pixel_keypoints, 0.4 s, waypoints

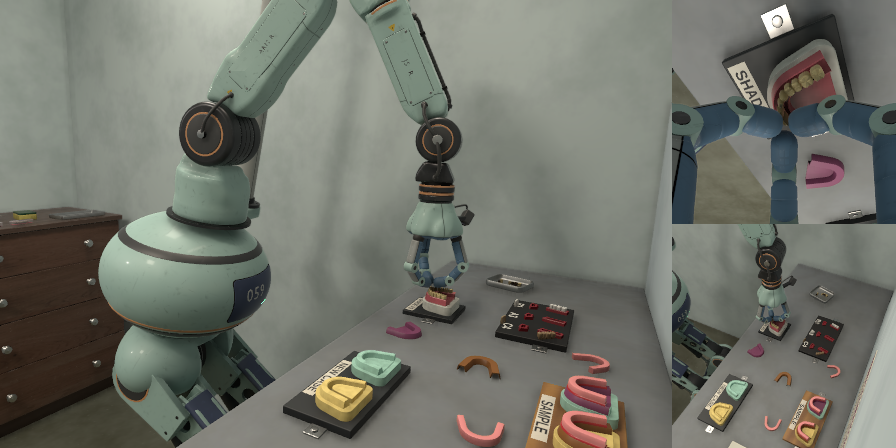R 167 108 793, -3 99 16, 13 16 -98, 6, tips 0 -10 133, 10 6 133, -10 6 133. Base. Camera 1008, 2 -99 -16

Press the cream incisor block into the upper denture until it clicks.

R597494501591592498595596505t500505498i494497499m505498499
